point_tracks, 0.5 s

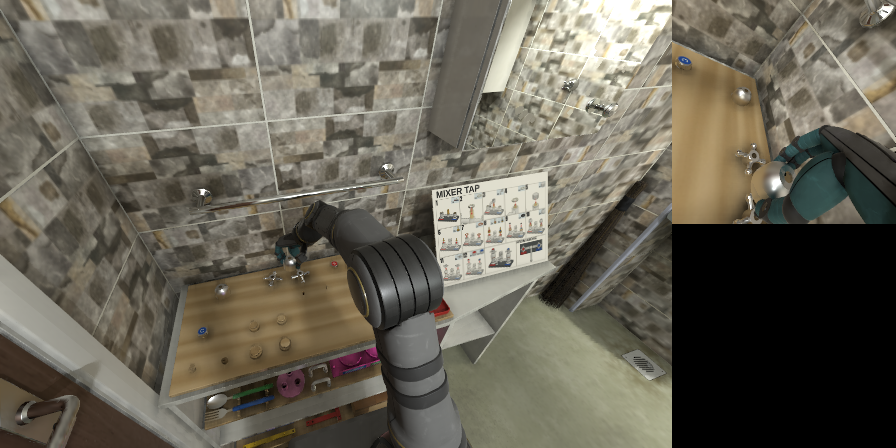R -128 105 739, 0 77 63, -86 -32 39, 35, tips 13 13 105, 20 61 106, 5 61 105. Camera 668, 0 -78 -63
0: (283.9, 227.9, 0.663)
1: (297.1, 264.6, 0.728)
2: (281.3, 257.0, 0.750)
3: (0.013, 0.013, 0.105)
4: (0.020, 0.061, 0.106)
5: (0.005, 0.061, 0.105)

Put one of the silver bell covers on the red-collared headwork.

0: (335.4, 209.0, 0.623)
1: (341.8, 249.2, 0.689)
2: (329.3, 242.9, 0.707)
3: (0.014, 0.028, 0.102)
4: (0.019, 0.054, 0.104)
5: (0.005, 0.054, 0.103)
